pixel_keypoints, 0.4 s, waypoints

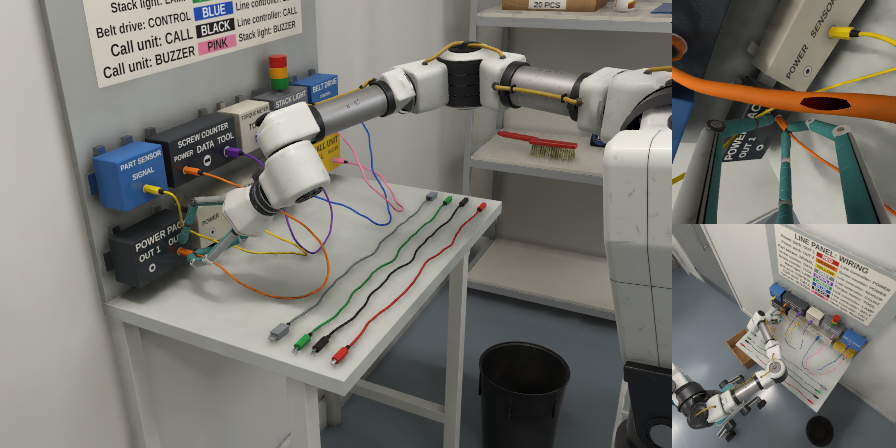R -253 47 1183, -68 42 60, 56 83 6, 19, tips 0 -25 200, 7 9 196, -8 8 198. Base. Camera 584, -4 -91 -41

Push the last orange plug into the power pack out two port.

R396501502351527502364556502t500507500i508499503m495499502 B500500500
